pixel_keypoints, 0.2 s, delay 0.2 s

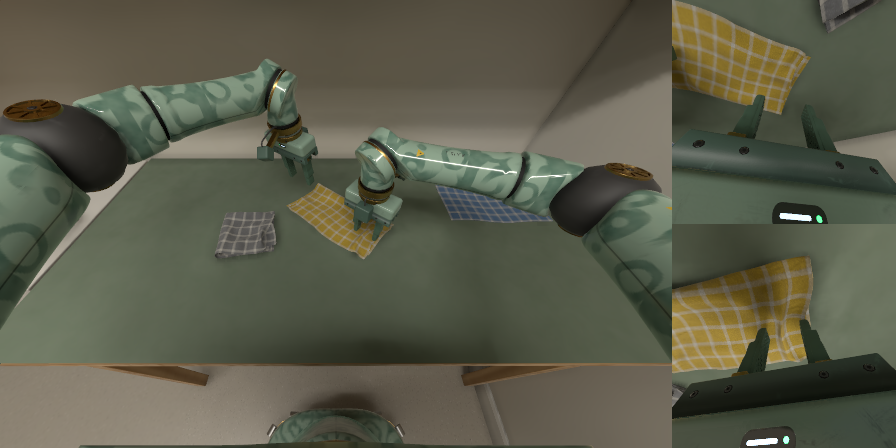R 75 15 547, -2 64 77, 81 46 -36, 41. L -90 -125 576, 10 56 82, -81 -44 39, 50. Base. Head 0 50. Camera 1254, 0 -64 -77

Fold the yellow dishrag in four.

R539459501518501503541522501 L452364500 B500500500
